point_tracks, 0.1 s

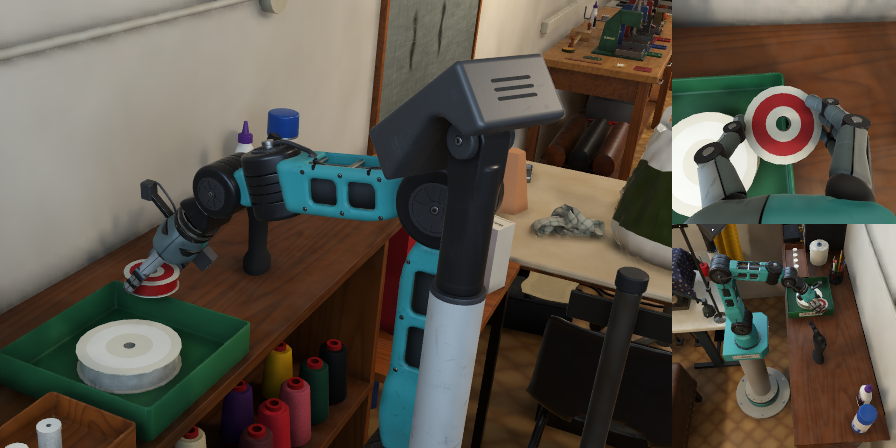R -269 68 1242, -58 52 62, 46 -41 78, 73, tips 0 -45 122, 19 28 122, 0 43 123, -19 40 123. Camera 669, 7 -91 -40
0: (190.0, 226.8, 1.167)
1: (129.8, 284.7, 1.205)
2: (170.3, 255.5, 1.278)
3: (0.000, -0.045, 0.122)
4: (0.019, 0.028, 0.122)
5: (0.000, 0.043, 0.123)
6: (-0.019, 0.040, 0.123)

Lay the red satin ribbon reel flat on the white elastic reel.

0: (185.7, 240.3, 1.129)
1: (125.8, 300.7, 1.165)
2: (156.4, 273.0, 1.229)
3: (0.000, -0.032, 0.122)
5: (0.000, 0.031, 0.122)
6: (-0.019, 0.028, 0.122)
